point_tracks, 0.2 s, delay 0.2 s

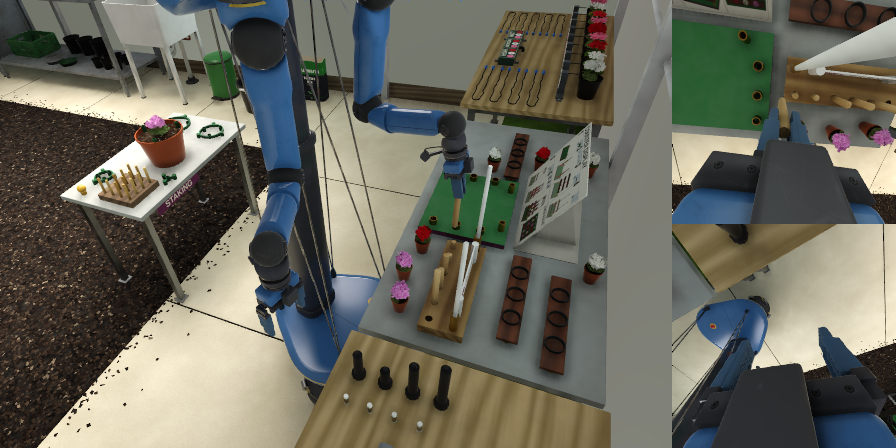R -122 218 1094, 8 75 66, -62 55 -55, 94. L 374 -97 1381, 25 79 56, -47 61 -64, 17. Base. Camera 1097, -8 -75 -66
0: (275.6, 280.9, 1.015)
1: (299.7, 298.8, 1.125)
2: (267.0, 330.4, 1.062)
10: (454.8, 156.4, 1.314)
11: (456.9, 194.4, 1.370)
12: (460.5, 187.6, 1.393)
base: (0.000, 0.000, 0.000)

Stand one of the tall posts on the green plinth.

0: (275.7, 281.0, 1.014)
1: (299.7, 299.0, 1.125)
2: (267.0, 330.6, 1.062)
10: (474.7, 154.5, 1.344)
11: (477.1, 190.0, 1.406)
12: (478.5, 186.2, 1.420)
